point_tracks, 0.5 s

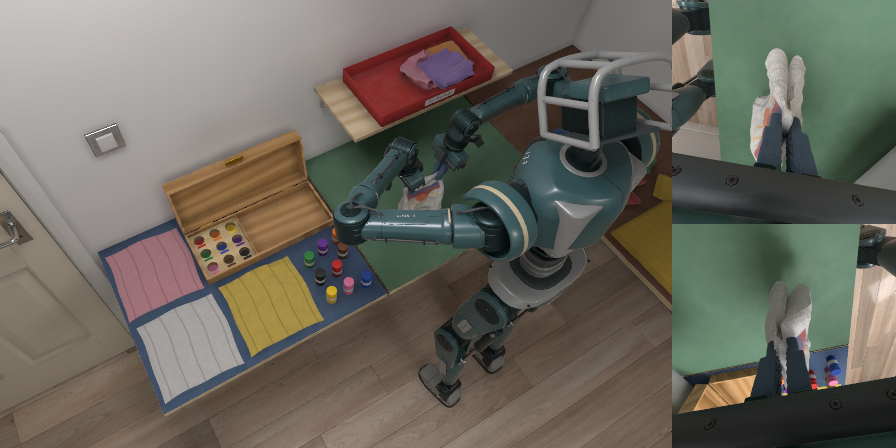R 310 -150 1687, -24 63 74, 51 73 -46, 7. L 221 -107 1659, 20 42 88, -51 -73 46, 7. Base. Camera 1570, 2 -54 -84
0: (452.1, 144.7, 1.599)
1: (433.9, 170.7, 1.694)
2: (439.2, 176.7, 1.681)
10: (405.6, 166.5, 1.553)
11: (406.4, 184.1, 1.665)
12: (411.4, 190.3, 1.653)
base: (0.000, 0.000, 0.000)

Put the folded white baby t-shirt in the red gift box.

0: (458.9, 125.1, 1.554)
1: (439.9, 153.1, 1.648)
2: (445.2, 158.9, 1.636)
10: (411.1, 146.8, 1.508)
11: (412.3, 167.0, 1.618)
12: (416.2, 171.7, 1.609)
